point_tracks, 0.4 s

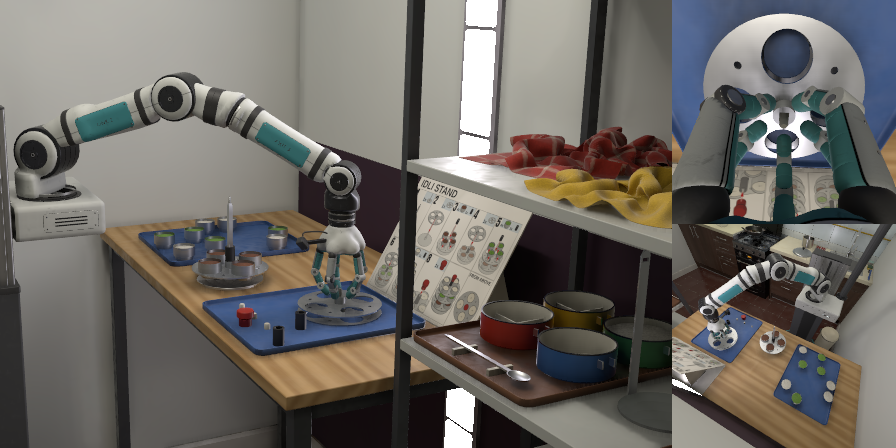R 9 146 2114, -2 97 24, 40 -21 89, 38, tips 0 -27 147, 26 -9 147, 16 22 146, -16 22 146, -26 -8 147. Base. Camera 707, 2 -97 -24
0: (340.4, 236.2, 2.085)
1: (334.0, 292.0, 2.088)
2: (344.3, 284.9, 2.140)
3: (0.000, -0.027, 0.147)
4: (0.026, -0.009, 0.147)
5: (0.016, 0.022, 0.146)
6: (-0.016, 0.022, 0.146)
7: (-0.026, -0.008, 0.147)
base: (0.000, 0.000, 0.000)

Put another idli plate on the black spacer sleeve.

0: (339.8, 242.9, 2.089)
1: (334.8, 297.8, 2.097)
2: (342.9, 292.1, 2.138)
3: (0.000, -0.020, 0.147)
4: (0.019, -0.006, 0.147)
5: (0.012, 0.017, 0.147)
6: (-0.012, 0.017, 0.147)
7: (-0.019, -0.006, 0.147)
